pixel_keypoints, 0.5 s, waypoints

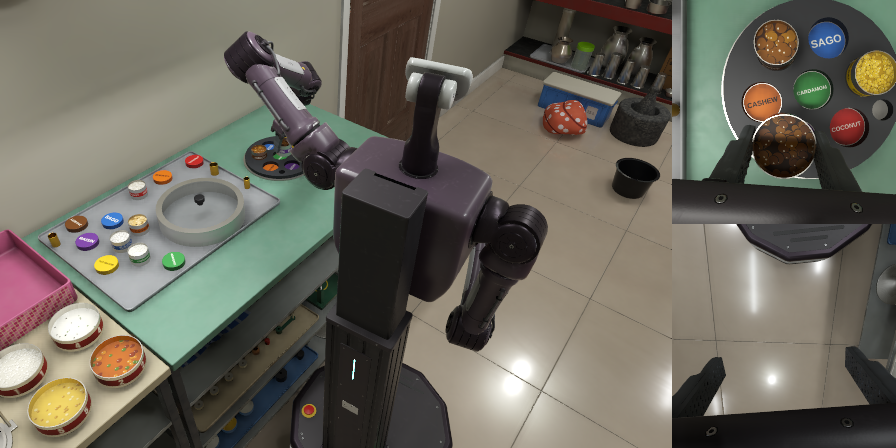R 389 106 1573, -3 74 67, -86 -36 36, 110. L -168 -256 1693, -27 57 78, 66 -48 58, 51. Base. Camera 1851, 3 -74 -67

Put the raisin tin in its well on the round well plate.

R636507500649564500608539500 L463357522462390519448401523 B500500500
